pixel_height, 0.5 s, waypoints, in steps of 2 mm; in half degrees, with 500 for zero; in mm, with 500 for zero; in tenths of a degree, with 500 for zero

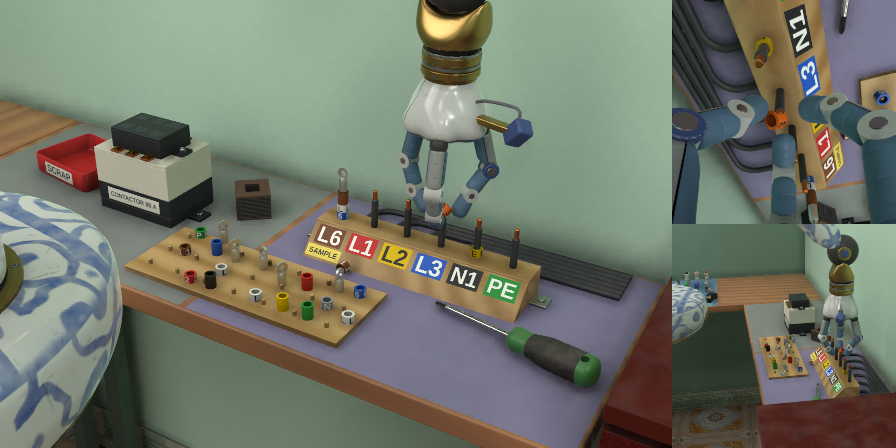R 116 444 848, 0 100 0, -97 0 -23, 25, tips 0 -21 147, 18 10 146, -18 10 146. Base. Camera 1243, 0 48 88, 100 -1 0

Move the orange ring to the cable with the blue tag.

R442209397500500500499t500502499i499499500m501499500 B500500500
